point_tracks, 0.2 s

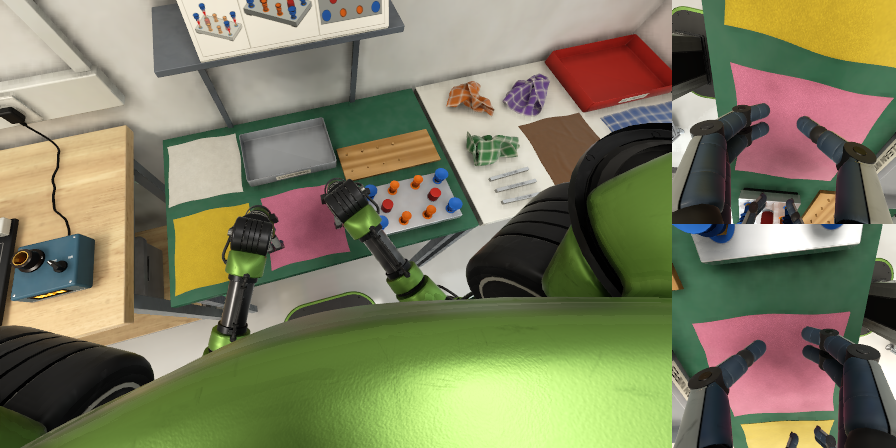R 6 -31 824, 0 37 93, 25 90 -35, 39, tips 0 -29 145, 12 27 147, -12 28 147. L -181 36 799, 8 32 94, -34 -88 33, 29, tips 0 23 144, 12 -24 146, -12 -24 146. Base. Head -15 69. Camera 1630, 0 -36 -93
0: (337.1, 194.3, 0.713)
1: (334.6, 204.1, 0.835)
2: (339.5, 221.4, 0.814)
3: (0.000, -0.029, 0.145)
4: (0.012, 0.027, 0.147)
5: (-0.012, 0.028, 0.147)
10: (259.6, 221.9, 0.686)
11: (271.2, 227.8, 0.807)
12: (275.7, 242.8, 0.791)
13: (0.000, 0.023, 0.144)
14: (0.012, -0.024, 0.146)
15: (-0.012, -0.024, 0.146)
base: (0.000, 0.000, 0.000)
head: (-0.260, 1.199)

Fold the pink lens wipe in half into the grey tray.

0: (335.1, 192.7, 0.723)
1: (332.8, 202.6, 0.845)
2: (337.8, 219.7, 0.824)
4: (0.012, 0.028, 0.147)
5: (-0.012, 0.028, 0.146)
10: (260.5, 215.5, 0.694)
11: (269.9, 221.8, 0.816)
12: (274.2, 240.0, 0.796)
13: (0.000, 0.029, 0.146)
14: (0.012, -0.028, 0.147)
15: (-0.012, -0.028, 0.147)
